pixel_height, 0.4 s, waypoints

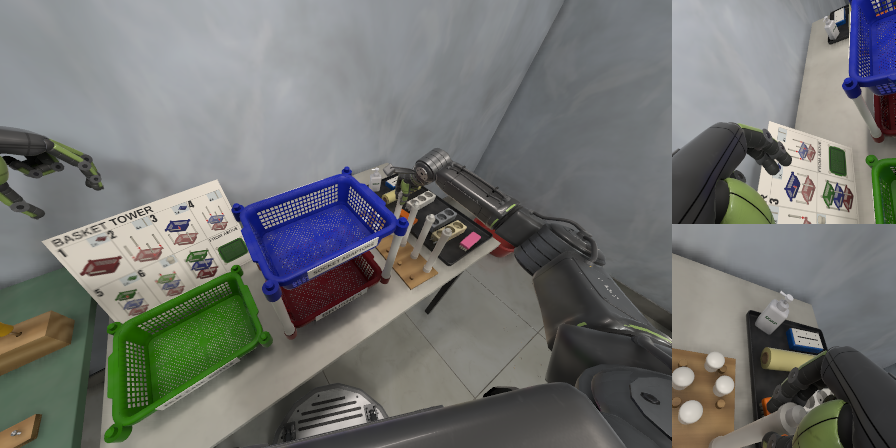R 224 501 586, 0 100 0, 0 0 100, 15, tips 15 30 125, 24 60 126, 6 62 125, -10 41 66, -21 39 60. L -443 237 283, 0 100 -1, -42 -1 -91, 65, tips 15 -7 124, 24 -87 125, 6 -87 125, -10 -40 66, -22 -39 59. Base. Head -10 47. Camera 694, 0 73 68, 100 0 0

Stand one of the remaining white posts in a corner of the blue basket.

R401194206500500500485t501518494i498491497m500494498r500500498l501501497 L064194457500500500501t500500500i500499499m500499500r500500500l500500500 B500501500
